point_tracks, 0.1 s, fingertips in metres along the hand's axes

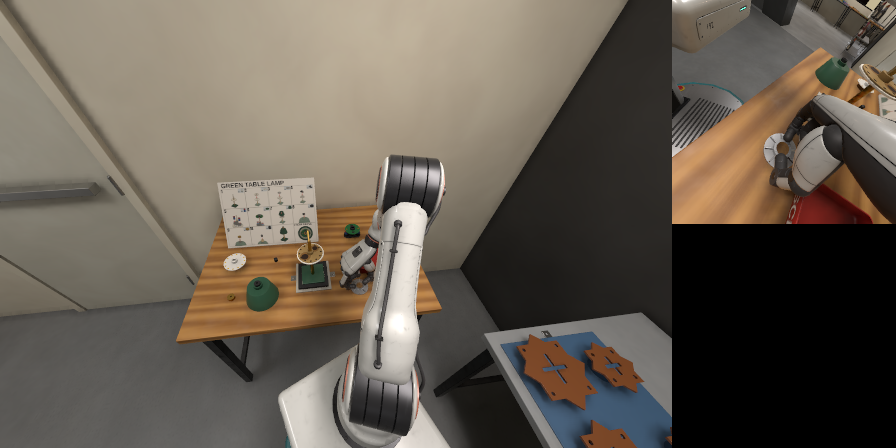R 92 247 896, 14 81 58, -94 29 -18, 14, tips 25 41 155, 25 89 155, 9 64 89, -14 60 79, -31 59 72. Camera 797, 0 -73 -68
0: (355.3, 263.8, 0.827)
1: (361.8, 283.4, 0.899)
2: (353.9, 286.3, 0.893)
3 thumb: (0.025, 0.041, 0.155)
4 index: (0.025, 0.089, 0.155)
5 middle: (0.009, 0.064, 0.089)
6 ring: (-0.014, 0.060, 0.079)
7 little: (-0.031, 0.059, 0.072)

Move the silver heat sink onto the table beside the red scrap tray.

0: (355.3, 264.4, 0.828)
1: (361.7, 283.9, 0.900)
2: (354.1, 286.6, 0.895)
7 little: (-0.030, 0.059, 0.073)
